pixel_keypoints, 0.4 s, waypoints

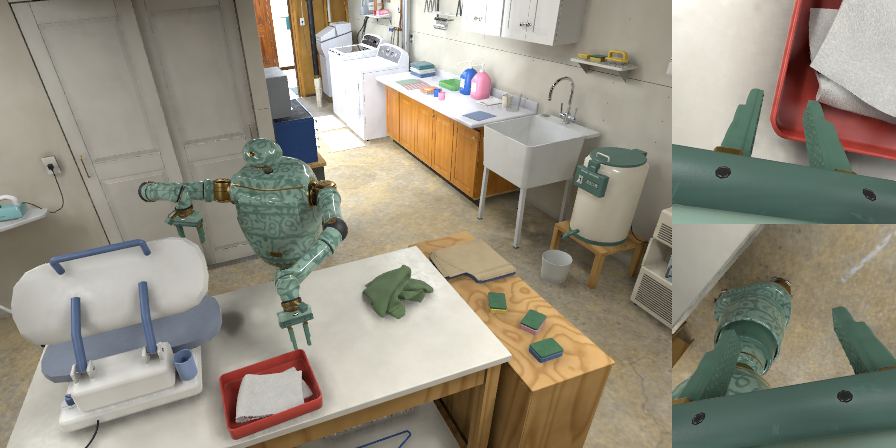R -593 61 1783, 7 86 51, -97 -6 24, 80. L -113 400 1436, 24 97 3, -93 24 -28, 36. Base. Camera 1162, -8 -86 -51

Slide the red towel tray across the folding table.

R350483500 L462653502 B500500500
